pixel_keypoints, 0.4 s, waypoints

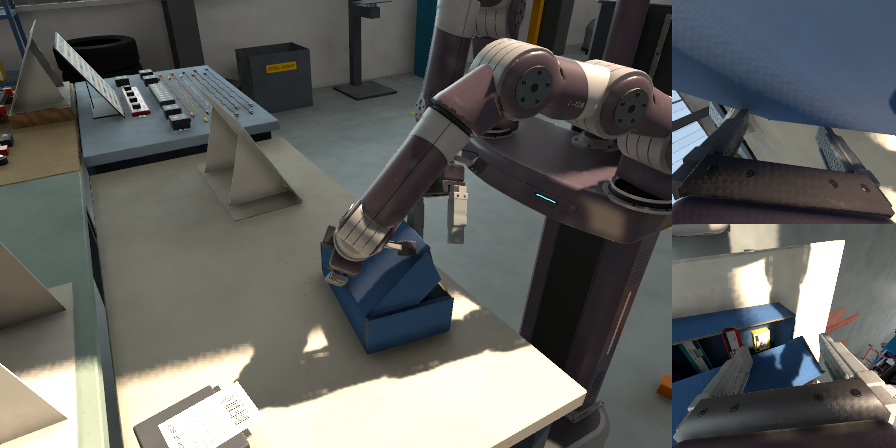R 173 22 818, -3 100 -4, 48 -2 -87, 94. L 11 55 869, -14 22 96, -30 92 -26, 94. Base. Camera 1404, -3 -86 -52

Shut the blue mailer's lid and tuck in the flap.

R597404505575506504623502503 L521523512498588504514504511 B500500500
